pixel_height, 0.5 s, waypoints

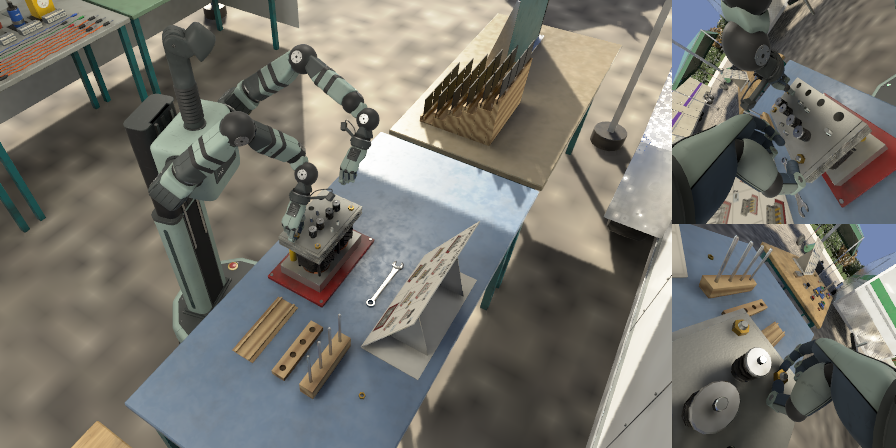R -138 1232 1078, 0 100 0, -48 0 -88, 6, tips 14 26 90, 17 53 93, 5 38 53, -8 35 48. L 23 1147 1239, 0 100 0, 50 0 86, 15, tips 14 -20 91, 14 -58 91, 5 -37 63, -8 -34 55. Base. Camera 1428, -1 74 68, 100 1 0

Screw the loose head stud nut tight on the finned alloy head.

R296236196500500500509t500495500i498507499m500500504r500499504 L348179281500500500499t499500499i500500501m500500500r500500499 B500500500
